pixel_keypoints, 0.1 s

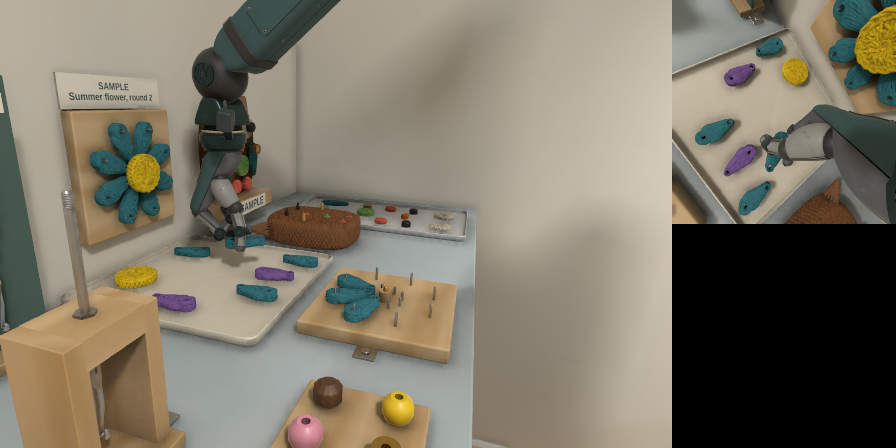R -136 23 635, 57 79 20, -82 54 21, 0, tips 45 50 118, 21 42 63, 5 40 109. Base. Camera 259, 3 -96 -29

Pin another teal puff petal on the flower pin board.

R381434393442525441431538433t497501500i500499501m500499500 B500500500
